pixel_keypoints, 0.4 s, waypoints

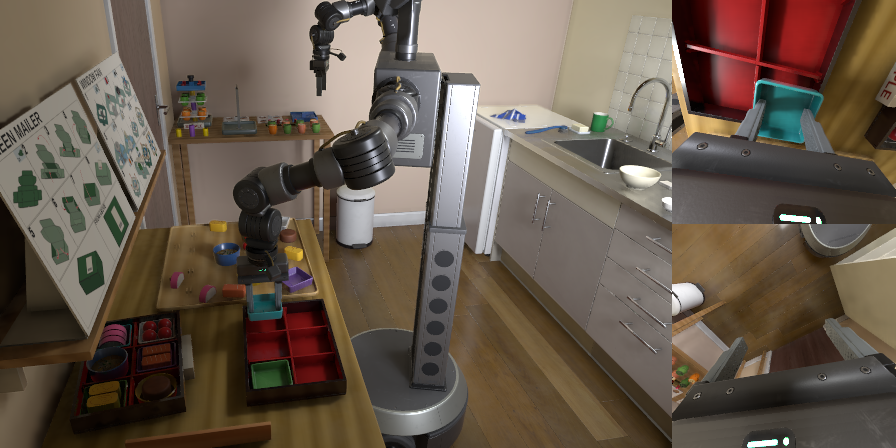R -58 -533 2039, -2 90 43, -11 43 -90, 110. L -165 185 1179, -2 90 43, -98 6 -17, 50. Base. Camera 753, 2 -90 -43

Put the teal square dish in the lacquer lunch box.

R485252500 L427571514412639513445634513
